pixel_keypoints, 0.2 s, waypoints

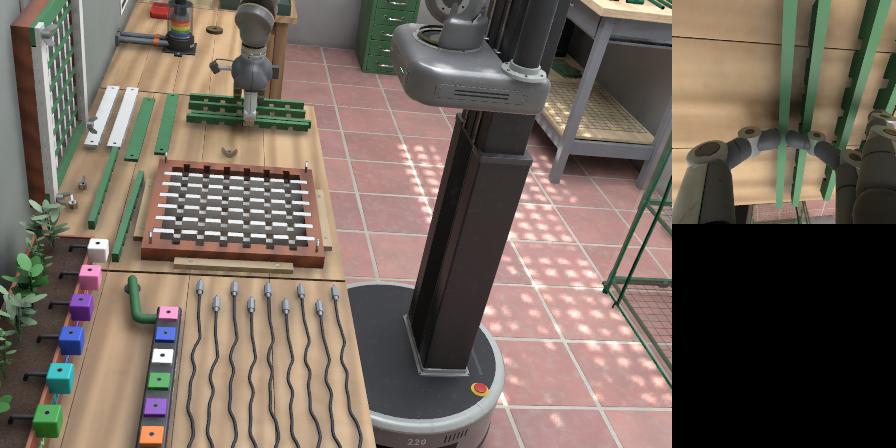R -223 -268 1837, -14 78 61, -9 -62 78, 5, tips 0 -16 158, 30 113 167, 0 12 160, -30 109 169. Base. Camera 1600, 13 -83 -54

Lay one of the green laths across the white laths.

R415275494412343496412337493t500503499i500500499m500497498r500497502 B500500500
